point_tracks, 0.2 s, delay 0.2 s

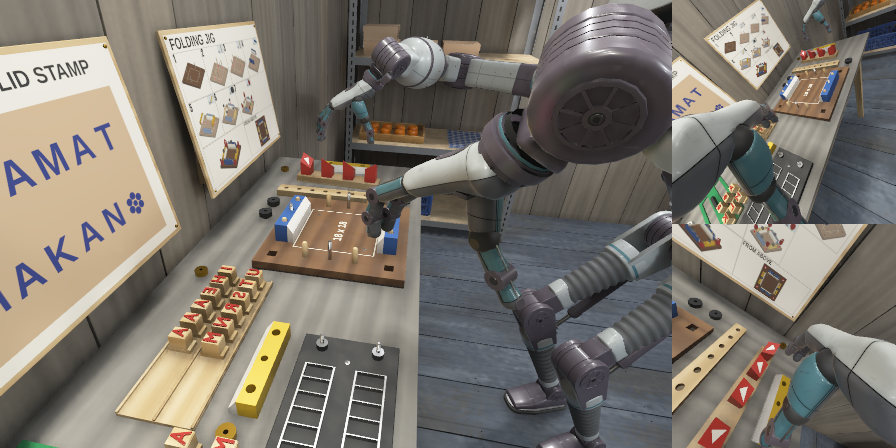R 26 -258 1156, -2 87 50, -98 -12 17, 119, tips 22 -19 149, 30 131 153, 6 130 154. L 121 45 463, -1 87 50, 63 39 -67, 119, tips 21 35 140, 30 -151 139, 6 -151 141. Camera 479, 1 -87 -50
0: (345.1, 95.2, 1.097)
1: (366.8, 138.6, 1.145)
2: (321.1, 134.8, 1.168)
3: (0.022, -0.019, 0.149)
4: (0.030, 0.131, 0.153)
5: (0.006, 0.130, 0.154)
10: (451.6, 166.8, 0.404)
11: (487.4, 290.6, 0.417)
12: (393.5, 236.8, 0.510)
13: (0.021, 0.035, 0.140)
14: (0.030, -0.151, 0.139)
15: (0.006, -0.151, 0.141)

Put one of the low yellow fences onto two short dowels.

0: (345.5, 95.1, 1.097)
1: (366.7, 138.4, 1.145)
2: (322.0, 134.7, 1.168)
3: (0.022, -0.012, 0.152)
4: (0.030, 0.125, 0.155)
5: (0.006, 0.122, 0.155)
10: (452.3, 165.8, 0.404)
11: (487.9, 289.5, 0.417)
12: (393.9, 235.9, 0.510)
14: (0.030, -0.150, 0.139)
